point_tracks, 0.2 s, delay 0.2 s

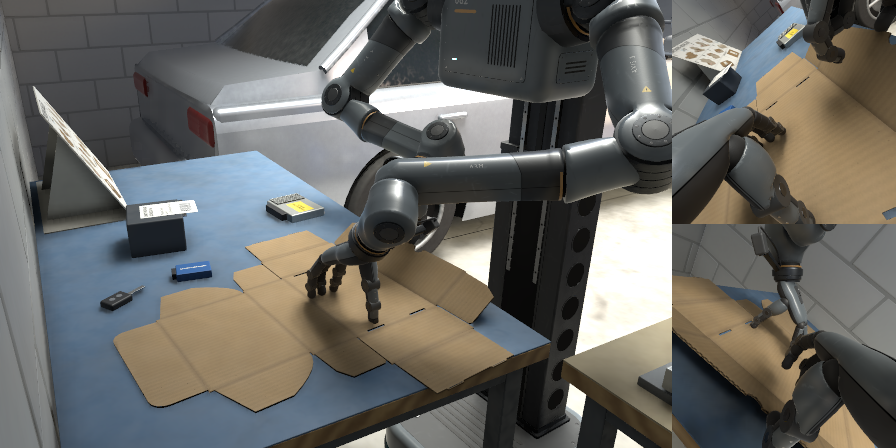R 117 38 1094, -14 97 21, -71 5 -70, 37, tips 17 9 113, 27 80 113, 6 44 75, -13 40 67. L 23 128 981, -2 92 39, 62 31 -72, 96, tips 17 11 122, 29 -106 123, 6 -109 124, -18 -107 121. Base. Camera 1306, -1 -93 -38
0: (408.3, 179.9, 1.069)
1: (407.3, 242.0, 1.113)
2: (387.9, 244.3, 1.074)
3: (0.017, 0.009, 0.113)
4: (0.027, 0.080, 0.113)
5: (0.006, 0.044, 0.075)
6: (-0.013, 0.040, 0.067)
10: (350.5, 234.1, 0.935)
11: (371.8, 314.3, 0.940)
12: (327.5, 286.2, 1.023)
13: (0.017, 0.011, 0.122)
14: (0.029, -0.106, 0.123)
15: (0.006, -0.109, 0.124)
16: (-0.018, -0.107, 0.121)
base: (0.000, 0.000, 0.000)

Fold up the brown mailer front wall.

0: (389.9, 170.5, 1.043)
1: (385.4, 235.5, 1.080)
2: (367.0, 235.4, 1.045)
3: (0.016, 0.015, 0.111)
4: (0.027, 0.081, 0.113)
10: (350.7, 238.8, 0.939)
11: (371.8, 317.2, 0.946)
12: (331.1, 292.0, 1.024)
13: (0.018, 0.008, 0.122)
15: (0.006, -0.102, 0.126)
base: (0.000, 0.000, 0.001)
